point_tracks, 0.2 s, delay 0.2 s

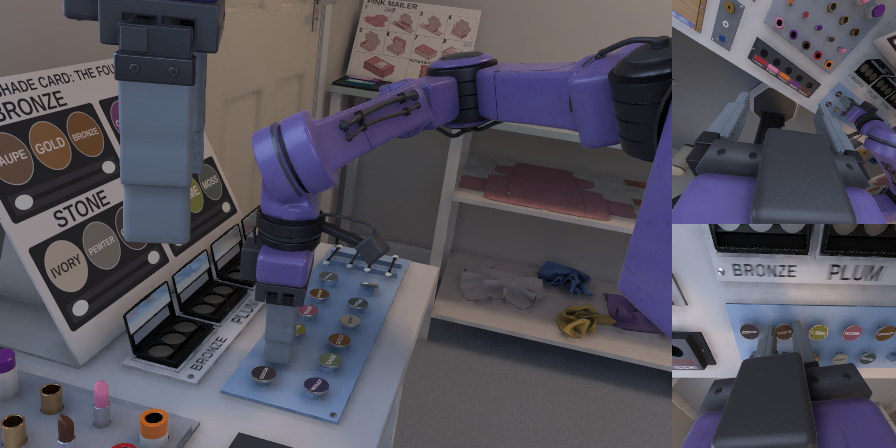R -60 129 713, -10 92 37, 7 -37 93, 25. L -87 -24 345, -10 92 37, -13 -38 92, 94. Base. Camera 409, 10 -92 -37
0: (288.0, 240.7, 0.668)
1: (276.5, 353.0, 0.692)
2: (282.6, 330.8, 0.734)
10: (170.9, -70.7, 0.300)
11: (178.3, 148.2, 0.397)
12: (155.1, 218.8, 0.292)
base: (0.000, 0.000, 0.000)

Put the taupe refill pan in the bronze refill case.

0: (259.2, 219.0, 0.656)
1: (248.0, 333.2, 0.681)
2: (257.1, 313.4, 0.720)
10: (171.1, -70.7, 0.301)
11: (178.5, 148.1, 0.397)
12: (155.4, 218.7, 0.293)
